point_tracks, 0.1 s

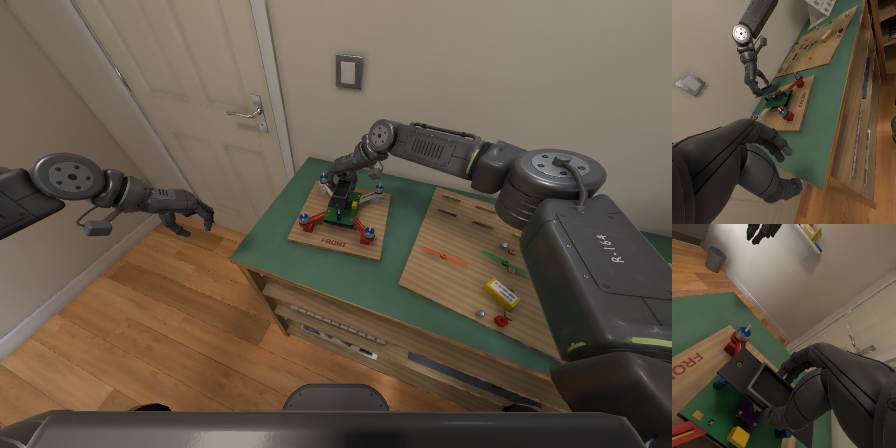R 16 -104 648, -3 59 81, -96 -24 14, 36, tips 13 13 105, 20 62 105, 5 62 105, -9 36 47, -18 35 43. L -307 11 493, 0 64 77, -85 41 -34, 29, tips 13 -19 105, 20 -60 105, 5 -61 105, -8 -34 55, -18 -34 49. Base. Head 0 50. Camera 558, 0 -64 -77
0: (342.7, 151.8, 0.551)
1: (349.9, 189.1, 0.644)
2: (331.1, 184.8, 0.652)
3: (0.013, 0.013, 0.105)
4: (0.020, 0.062, 0.105)
5: (0.005, 0.062, 0.105)
6: (-0.009, 0.036, 0.047)
7: (-0.018, 0.035, 0.043)
10: (163.2, 186.3, 0.400)
11: (183.5, 232.6, 0.484)
12: (207.1, 223.3, 0.501)
13: (0.013, -0.019, 0.105)
14: (0.020, -0.060, 0.105)
15: (0.005, -0.061, 0.105)
16: (-0.008, -0.034, 0.055)
17: (-0.018, -0.034, 0.049)
base: (0.000, 0.000, 0.000)
head: (0.002, 0.871)

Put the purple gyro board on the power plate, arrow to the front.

0: (343.0, 152.7, 0.554)
1: (347.6, 189.1, 0.648)
2: (333.8, 185.9, 0.654)
3: (0.014, 0.028, 0.103)
4: (0.019, 0.055, 0.104)
5: (0.005, 0.054, 0.104)
7: (-0.018, 0.035, 0.044)
10: (153.8, 188.6, 0.396)
11: (175.6, 235.1, 0.480)
12: (199.9, 226.1, 0.496)
17: (-0.018, -0.033, 0.048)
